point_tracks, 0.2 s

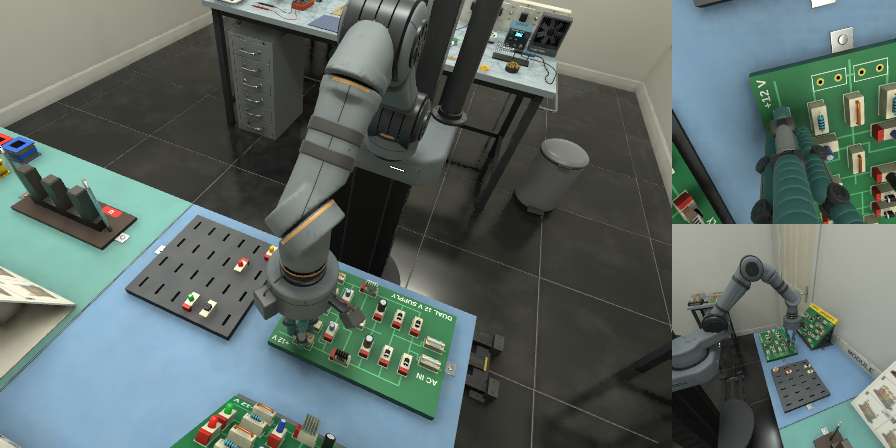R -62 192 654, -9 67 74, -12 -74 66, 19. Base. Camera 1466, 9 -67 -73
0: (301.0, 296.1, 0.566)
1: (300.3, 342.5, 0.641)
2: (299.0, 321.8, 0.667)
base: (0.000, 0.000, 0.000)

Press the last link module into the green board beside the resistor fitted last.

0: (300.9, 295.6, 0.565)
1: (299.9, 337.0, 0.647)
2: (299.2, 326.3, 0.661)
